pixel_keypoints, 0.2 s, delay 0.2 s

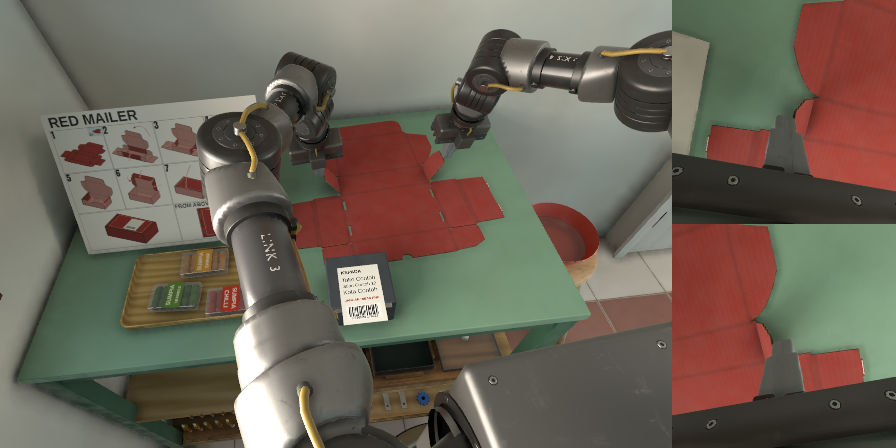R 263 -170 932, -5 40 91, 99 -12 10, 0. L -39 -125 913, 5 39 92, 98 -18 2, 0. Base. Camera 706, -4 -62 -78

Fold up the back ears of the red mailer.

R610346498585395495593395497 L494370504508411502500414504 B500500500
